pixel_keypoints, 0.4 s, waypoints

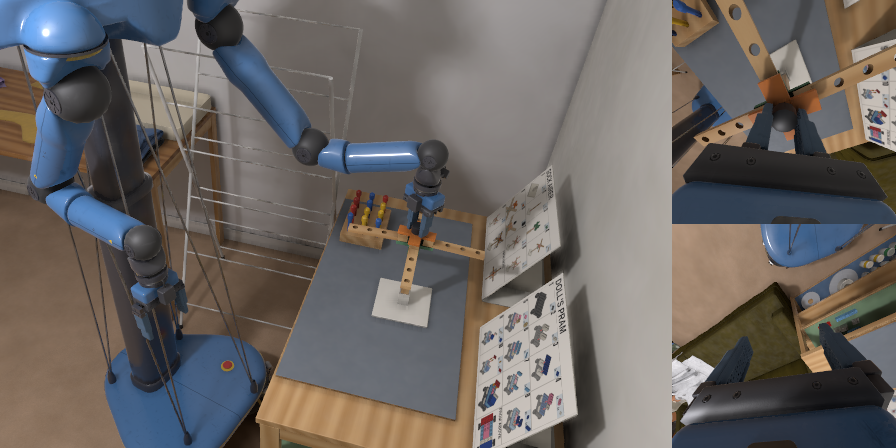R -398 223 1327, 4 83 56, 58 -48 66, 94. L 216 10 1499, -7 78 62, 64 51 -57, 32. Base. Camera 2004, 7 -78 -63

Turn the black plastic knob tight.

R318582500 L588448499581515493579492506 B500500500
